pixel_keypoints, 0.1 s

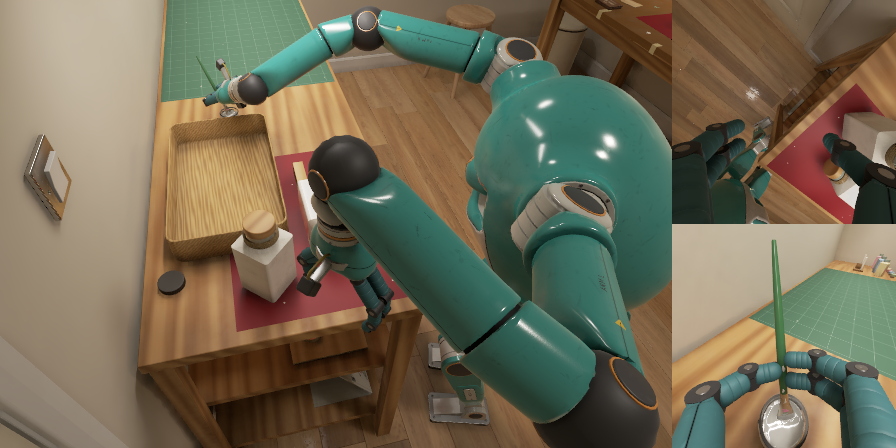R -330 -365 1223, -57 -20 80, 72 -59 37, 2, tips 0 -11 130, 12 8 130, -12 8 131. L 9 105 617, 0 68 74, -80 -44 40, 85, tips 0 52 145, 12 -50 146, -12 -51 147. Base. Camera 1542, 0 -68 -74

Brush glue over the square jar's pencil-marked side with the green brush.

R394289491375294493380290490t500516488i500487492m500490493 L506528500475581502537640499t500500500i500500500m500500500
